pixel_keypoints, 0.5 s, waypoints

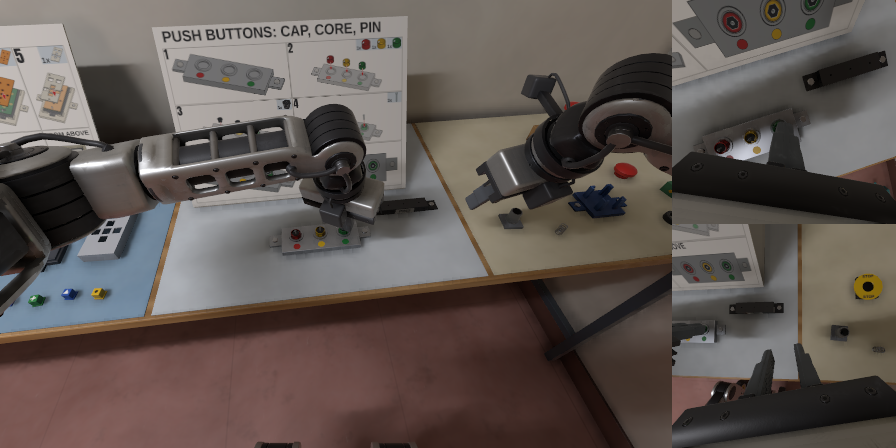R 220 -39 459, -13 29 95, 94 -26 21, 29. L 19 -2 535, 10 44 89, 92 30 -25, 0. Base. Head 0 50. Camera 445, 0 -64 -77

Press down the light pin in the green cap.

R710399504635465504659454502 L499432481511495484501489484 B500500500
